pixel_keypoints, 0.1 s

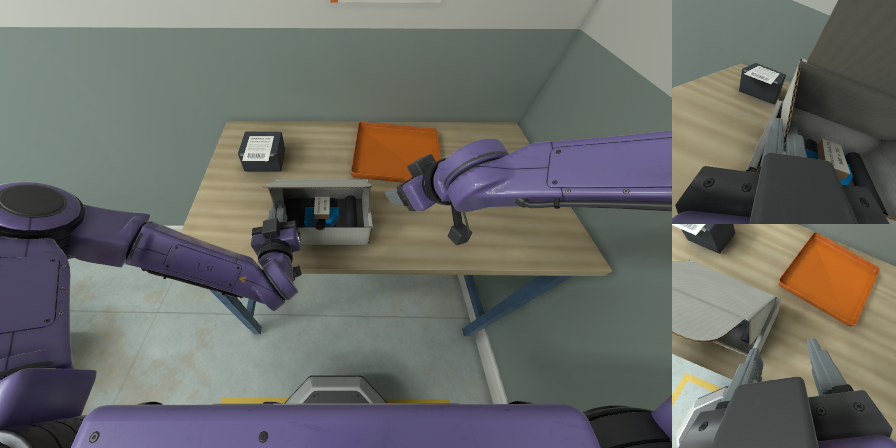R 142 -73 539, -17 -7 98, 84 -53 11, 60. L -138 -37 644, -11 -73 68, 98 -18 -4, 6. Base. Head 0 54. Camera 602, 0 -58 -81

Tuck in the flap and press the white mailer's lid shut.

R609406457558450463586411471 L440533502446474502439476502 B500500500
